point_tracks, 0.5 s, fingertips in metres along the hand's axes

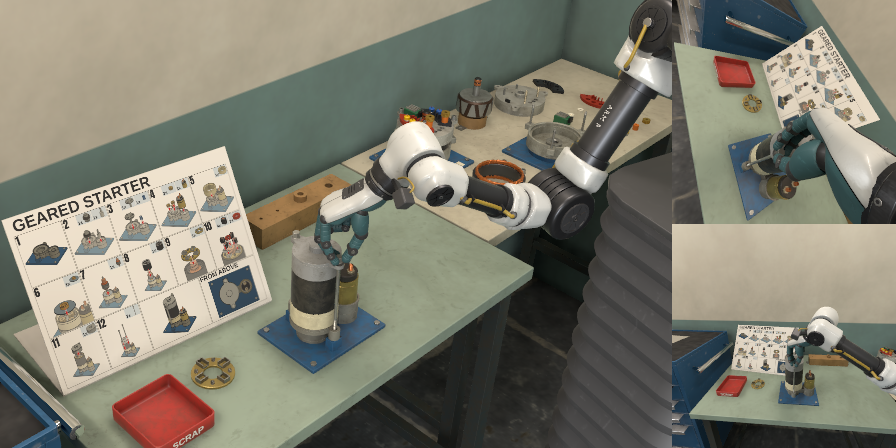R 8 51 1546, -5 83 55, -100 -6 0, 1, tips 16 39 124, 24 55 125, 6 55 125, -10 40 61, -21 40 55. Base. Camera 1107, 5 -83 -56
0: (343.9, 192.1, 1.480)
1: (346.2, 254.7, 1.546)
2: (333.2, 253.9, 1.546)
3 thumb: (0.016, 0.039, 0.124)
4 index: (0.024, 0.055, 0.125)
5 middle: (0.006, 0.055, 0.125)
6 ring: (-0.010, 0.040, 0.061)
7 little: (-0.021, 0.040, 0.055)
base: (0.000, 0.000, 0.000)

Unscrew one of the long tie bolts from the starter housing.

0: (342.5, 191.2, 1.482)
1: (341.7, 250.4, 1.555)
2: (335.7, 256.3, 1.541)
3 thumb: (0.016, 0.052, 0.118)
4 index: (0.022, 0.047, 0.122)
5 middle: (0.005, 0.048, 0.121)
6 ring: (-0.010, 0.041, 0.057)
7 little: (-0.021, 0.041, 0.052)
